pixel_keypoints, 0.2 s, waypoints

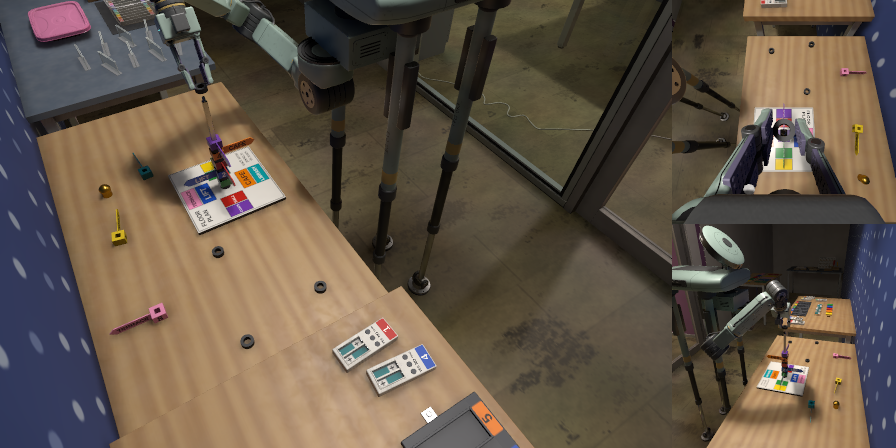R -321 -337 1062, 30 91 30, -86 39 -34, 28. Base. Camera 944, 0 -65 -76

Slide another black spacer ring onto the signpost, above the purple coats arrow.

R343209505371284503356291507 B500500500
